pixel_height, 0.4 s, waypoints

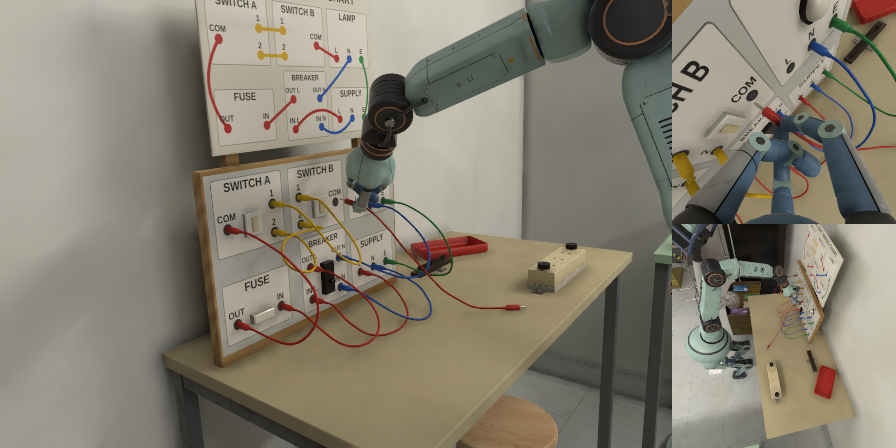R 34 185 1029, -22 74 63, 78 52 -34, 12, tips 0 28 103, 6 0 142, -7 0 142. Base. Camera 425, -1 21 98, 100 6 0

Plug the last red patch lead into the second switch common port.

R354202238492504491498t500500500i488499493m513498492
